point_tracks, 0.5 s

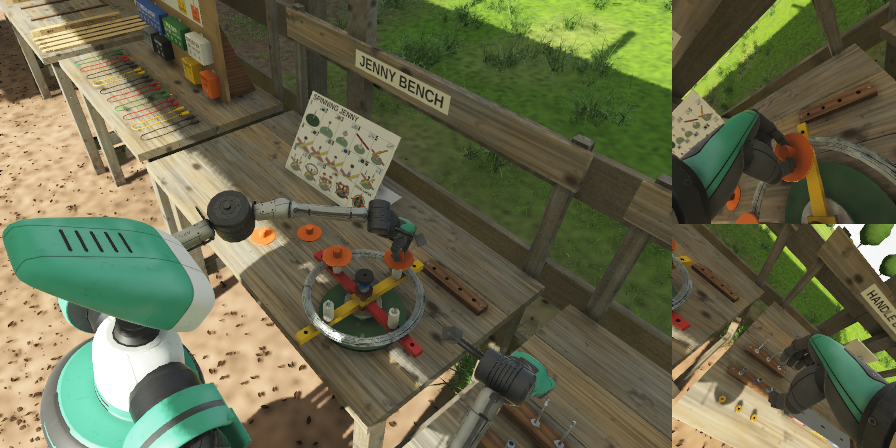R 300 300 858, 1 74 67, 74 -45 49, 50, tips 15 14 124, 21 79 126, 3 79 126, -13 80 122, -28 82 109. L 169 77 1274, -1 73 68, -62 53 -58, 9, tips 16 -28 124, 15 -61 125, 6 -45 63, -10 -43 55, -22 -42 51. Base. Camera 1081, 0 -74 -67
0: (522.5, 354.8, 0.778)
1: (493.6, 405.5, 0.841)
2: (516.3, 380.7, 0.875)
3: (0.015, 0.014, 0.124)
4: (0.021, 0.079, 0.126)
5: (0.003, 0.079, 0.126)
6: (-0.013, 0.080, 0.122)
7: (-0.028, 0.082, 0.109)
10: (404.6, 218.7, 1.193)
11: (396.5, 255.7, 1.266)
12: (402.5, 249.4, 1.283)
13: (0.016, -0.028, 0.124)
14: (0.015, -0.061, 0.125)
15: (0.006, -0.045, 0.063)
16: (-0.010, -0.043, 0.055)
17: (-0.022, -0.042, 0.051)
base: (0.000, 0.000, 0.000)

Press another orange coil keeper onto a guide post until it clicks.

0: (522.3, 354.8, 0.777)
1: (493.5, 405.5, 0.841)
2: (516.2, 380.7, 0.875)
5: (0.004, 0.079, 0.126)
10: (403.8, 222.6, 1.201)
11: (396.9, 258.1, 1.277)
12: (401.0, 253.8, 1.289)
13: (0.018, -0.047, 0.118)
14: (0.019, -0.040, 0.117)
16: (-0.010, -0.042, 0.056)
